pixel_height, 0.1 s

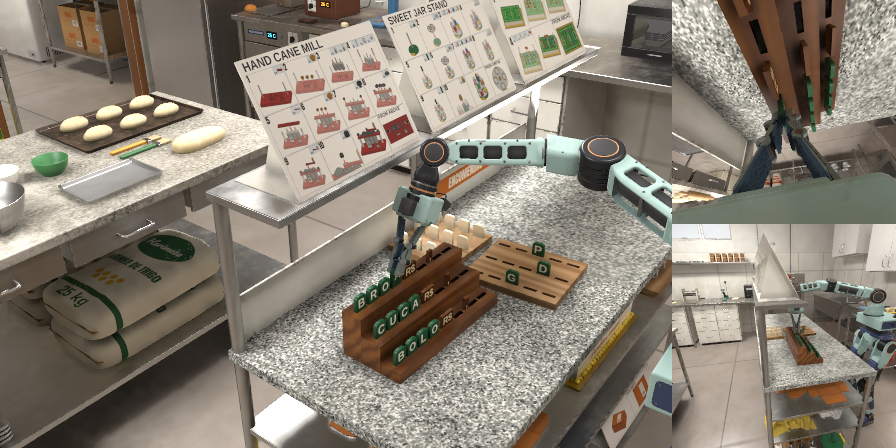R 110 871 1394, -33 90 -27, 73 6 -68, 8. Base. Camera 1046, -2 48 88, 100 4 0

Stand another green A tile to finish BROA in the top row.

R396267169500500500492 B500500500
